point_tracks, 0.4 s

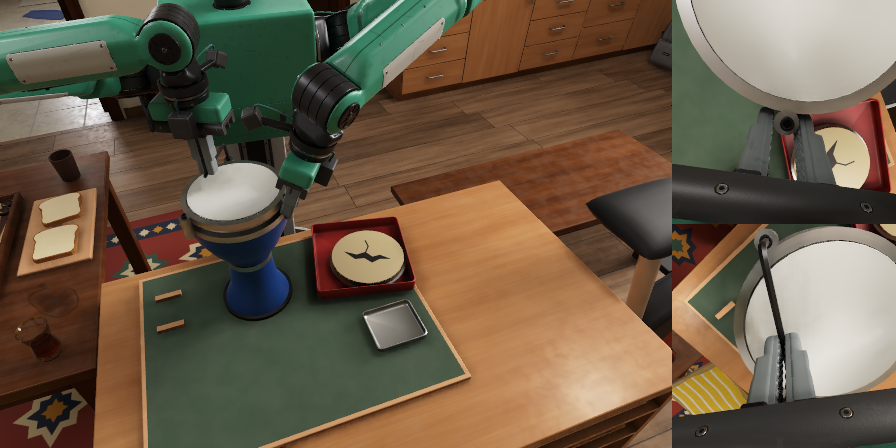R -211 -96 754, 5 73 68, 98 8 -16, 4. L -75 -33 753, -30 63 71, 26 -67 70, 18. Base. Camera 753, -4 -74 -68
0: (186.9, 97.5, 0.673)
1: (199.8, 164.2, 0.756)
2: (213.4, 165.1, 0.752)
10: (308.5, 147.8, 0.668)
11: (293.3, 195.5, 0.766)
12: (285.7, 210.1, 0.740)
base: (0.000, 0.000, 0.000)

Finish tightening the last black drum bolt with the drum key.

0: (180.6, 97.1, 0.677)
1: (194.8, 163.2, 0.760)
2: (205.3, 165.1, 0.755)
10: (308.6, 147.5, 0.667)
11: (291.8, 198.6, 0.760)
12: (287.8, 206.4, 0.746)
